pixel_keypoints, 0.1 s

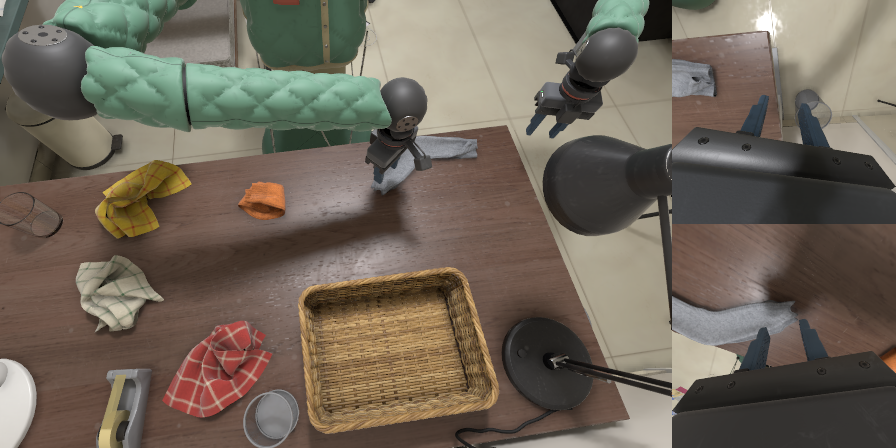R 114 -122 776, 1 39 92, -66 69 -29, 42. L 489 -221 804, 1 40 92, 98 16 -8, 43. Base. Camera 740, -1 -40 -92

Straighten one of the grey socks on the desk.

R556375515 L736303501 B500500500
